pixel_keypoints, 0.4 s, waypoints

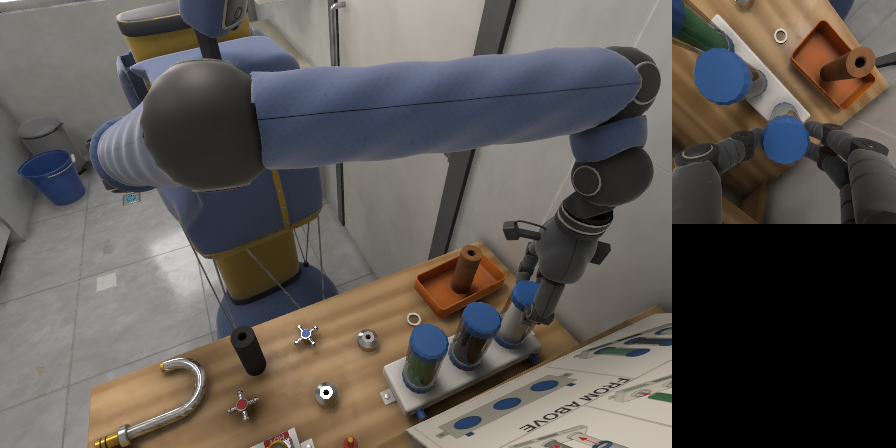R 330 124 617, 3 70 72, 41 -66 63, 48, tips 0 -36 176, 15 35 178, -15 34 178. Base. Camera 1530, -4 -70 -71

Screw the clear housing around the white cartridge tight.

R723537498681614523706598473t500531489i500475493m500476493 B500500500
